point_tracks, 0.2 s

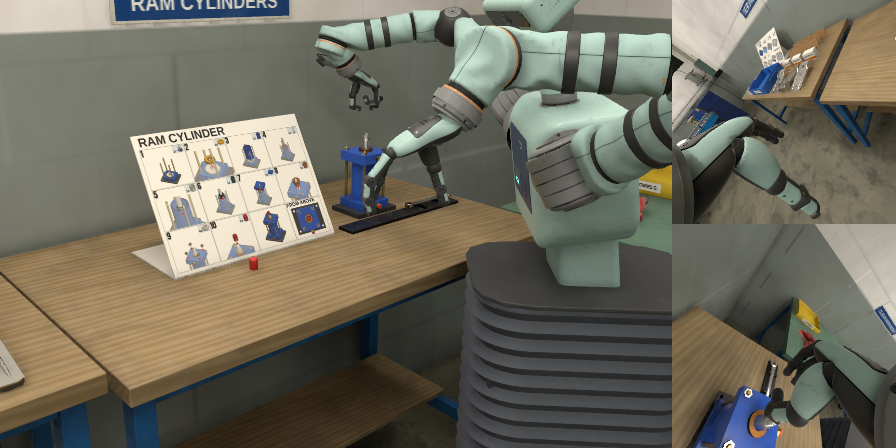R 75 -287 1817, -1 95 33, 92 -12 37, 12, tips 14 22 90, 14 57 91, 5 36 62. L 90 -28 895, -1 94 33, 96 -7 25, 81, tips 13 10 103, 18 -89 104, 3 -90 105. Base. Camera 576, 1 -94 -33
0: (365.5, 62.9, 1.778)
1: (358.6, 111.1, 1.811)
2: (369.9, 110.4, 1.823)
3: (0.014, 0.022, 0.090)
4: (0.014, 0.057, 0.091)
5: (0.005, 0.036, 0.062)
10: (410.8, 105.6, 0.856)
11: (443.2, 198.0, 0.908)
12: (368.2, 203.4, 0.882)
13: (0.013, 0.010, 0.103)
14: (0.018, -0.089, 0.104)
15: (0.003, -0.090, 0.105)
base: (0.000, 0.000, 0.000)

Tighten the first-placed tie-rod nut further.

0: (362.6, 63.4, 1.772)
1: (357.0, 112.0, 1.801)
2: (366.1, 110.6, 1.821)
10: (410.6, 105.5, 0.856)
11: (443.0, 198.0, 0.908)
12: (368.0, 203.2, 0.883)
